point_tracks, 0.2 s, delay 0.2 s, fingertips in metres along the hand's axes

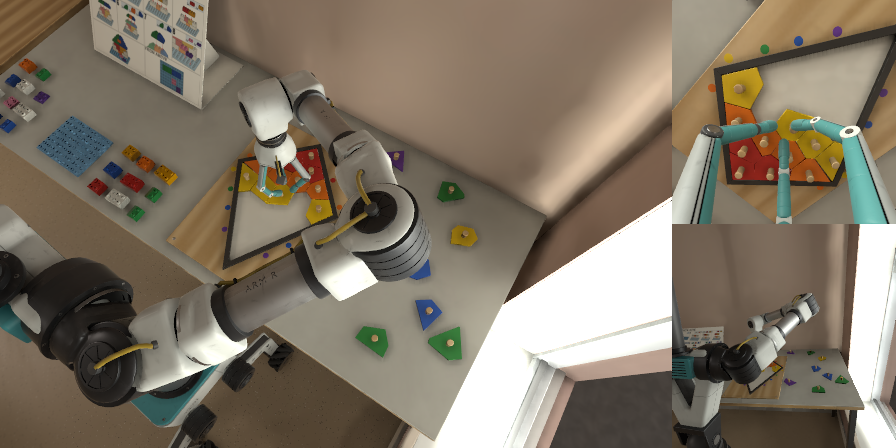R -121 -88 1000, 2 41 91, -96 -26 13, 21, tips 0 -17 199, 15 9 200, -15 9 199. Base. Camera 941, -1 -40 -92
0: (276.9, 158.8, 0.890)
1: (292.4, 188.3, 0.997)
2: (276.1, 184.1, 1.002)
3 thumb: (0.000, -0.017, 0.199)
4 index: (0.015, 0.009, 0.200)
5 middle: (-0.015, 0.009, 0.199)
base: (0.000, 0.000, 0.000)

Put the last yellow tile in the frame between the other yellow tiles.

0: (328.2, 167.4, 0.870)
1: (338.4, 196.7, 0.977)
2: (321.4, 192.3, 0.982)
3 thumb: (0.000, -0.016, 0.199)
5 middle: (-0.014, 0.009, 0.199)
